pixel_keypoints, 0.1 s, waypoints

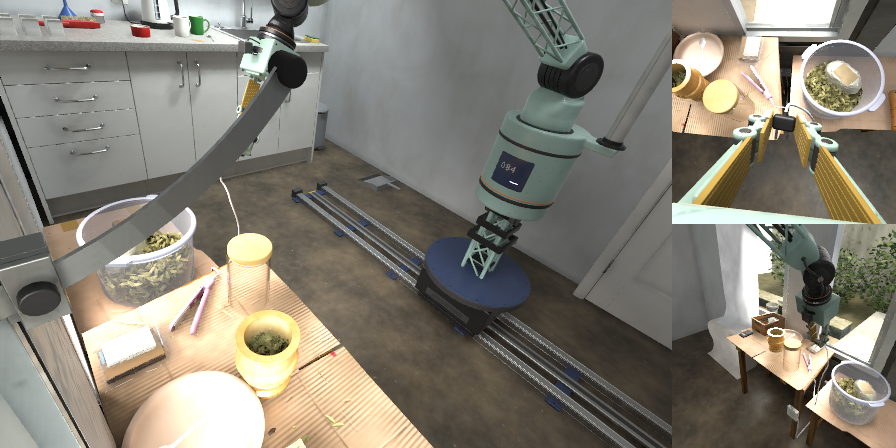R -234 -203 883, -38 91 19, -63 -40 67, 35. Base. Camera 698, 14 -82 -56

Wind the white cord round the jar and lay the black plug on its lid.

R419240446406319459398312452 B500501500
